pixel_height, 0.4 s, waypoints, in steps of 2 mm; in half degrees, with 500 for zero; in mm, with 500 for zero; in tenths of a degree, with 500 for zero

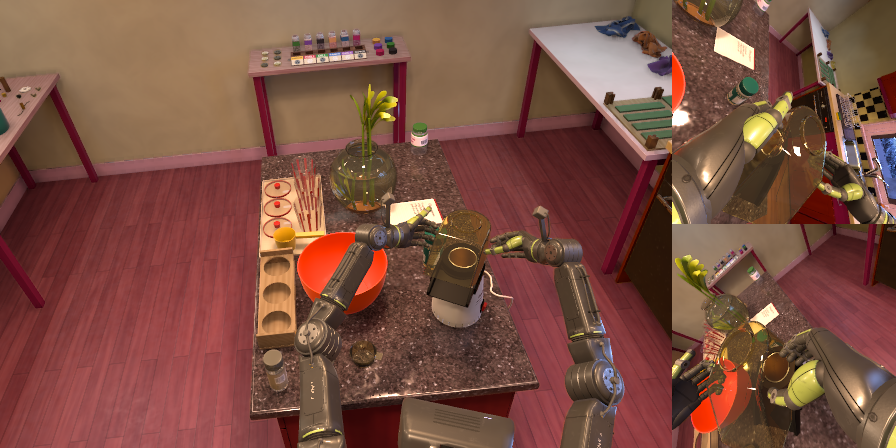R 350 1014 1014, -83 48 29, 48 34 81, 51, tips 15 14 124, 21 80 126, 4 80 125, -12 80 122, -27 82 109. L 219 989 1051, 97 20 -11, -1 -46 -89, 0, tips 65 -96 79, 23 -80 105, 5 -84 111, -13 -78 106, -31 -68 92. Base. Camera 2267, -5 66 75, 100 7 0

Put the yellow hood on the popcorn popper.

R488249621501497501496t502499500i502492499m500500500r500500500l500501500 L445237633501502500500t500500500m500500504r500500500l500500500 B500500500
